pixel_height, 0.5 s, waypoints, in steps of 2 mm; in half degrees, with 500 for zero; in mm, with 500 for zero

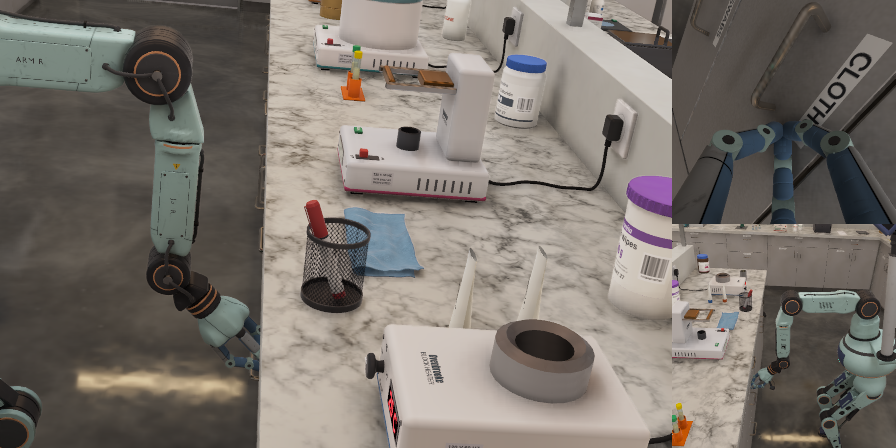R -37 917 1410, 67 73 9, 73 -68 10, 0, tips 0 -9 146, 7 2 146, -6 2 146. Camera 1488, 4 41 91, 99 -10 0

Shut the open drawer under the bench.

R247354291500500500543t500473501i520513501m477518502
